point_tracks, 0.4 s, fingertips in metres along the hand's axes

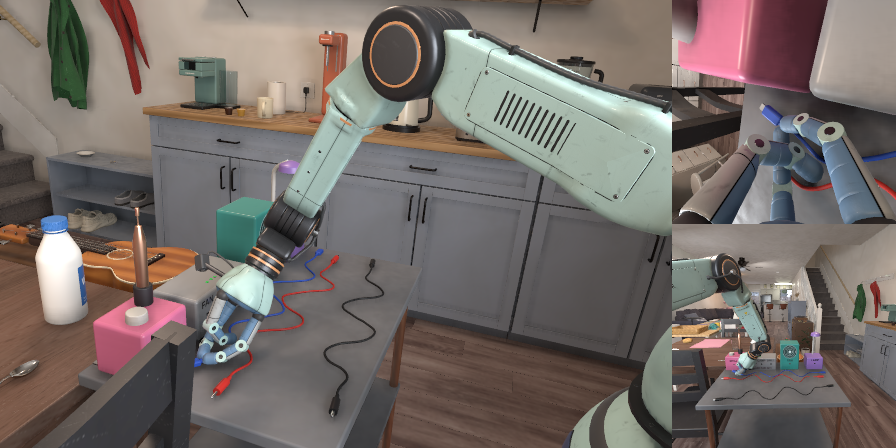R -199 200 756, -51 83 -21, 47 48 74, 11, tips 0 28 102, 6 0 144, -7 0 144. Base. Camera 471, 6 -94 -34
0: (248.2, 286.2, 0.782)
1: (198.3, 350.5, 0.745)
2: (212.0, 356.3, 0.768)
3 thumb: (0.000, 0.028, 0.102)
4 index: (0.006, 0.000, 0.144)
5 middle: (-0.007, 0.000, 0.144)
base: (0.000, 0.000, 0.000)

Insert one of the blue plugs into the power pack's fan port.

0: (249.7, 282.8, 0.776)
1: (197.3, 345.6, 0.742)
2: (212.4, 352.4, 0.766)
4 index: (-0.009, -0.002, 0.134)
5 middle: (0.006, 0.000, 0.137)
